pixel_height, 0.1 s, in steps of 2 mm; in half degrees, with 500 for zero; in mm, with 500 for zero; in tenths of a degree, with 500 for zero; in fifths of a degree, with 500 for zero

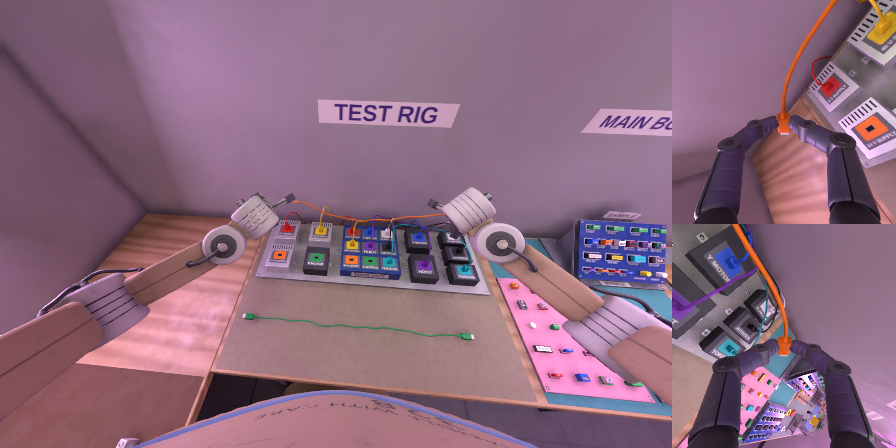R 357 465 422, 47 71 53, 46 -70 54, 10, tips 0 -13 145, 0 14 146. L -206 466 477, -21 62 75, 48 74 -48, 9, tips 0 12 144, 0 -13 145. Base. Head 0 48. Camera 1489, 0 75 66, 100 0 0

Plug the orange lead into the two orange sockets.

R449216516511511515490t500520490i500469482 L266204516509493483491t500466477i500549460 B500500500
